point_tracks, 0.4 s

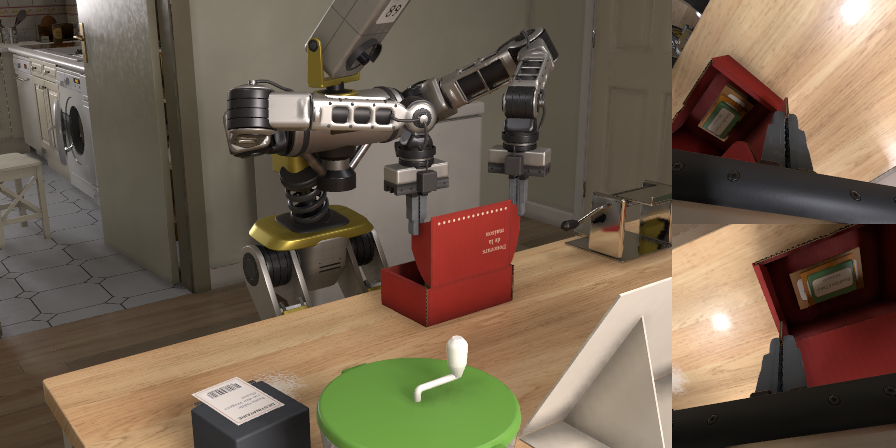R 148 6 1510, 3 96 29, 89 -16 43, 2. L 357 -30 1609, 3 96 29, 88 11 -46, 2. Base. Camera 1397, -3 -96 -29
0: (415.4, 162.9, 1.475)
1: (410.3, 227.4, 1.506)
2: (420.3, 225.5, 1.515)
10: (518.7, 147.6, 1.575)
11: (522.2, 208.2, 1.604)
12: (511.3, 207.1, 1.614)
base: (0.000, 0.000, 0.000)

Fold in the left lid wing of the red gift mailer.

0: (415.6, 162.8, 1.476)
1: (411.2, 227.2, 1.507)
2: (420.4, 225.4, 1.516)
10: (510.6, 147.3, 1.579)
11: (513.7, 207.4, 1.612)
12: (503.3, 207.1, 1.616)
